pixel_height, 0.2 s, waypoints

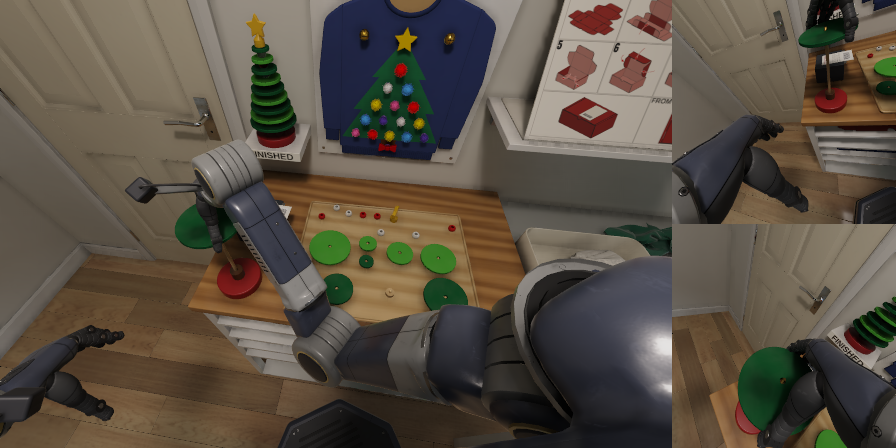R -252 421 356, -24 97 -8, -45 -4 89, 96, tips 15 -22 117, 21 114 120, 4 112 122, -13 106 122, -28 105 102. L -362 489 99, 24 97 9, 37 0 -93, 96, tips 15 12 123, 21 -106 124, 4 -106 125, -13 -107 122, -28 -104 102. Base. Head -22 50. Camera 655, 0 77 64, 100 0 0

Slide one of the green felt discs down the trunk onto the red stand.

R216234194t498507502i498487505m502494501r500498501l500500500 L109371167500500499500 B500499501 E502500
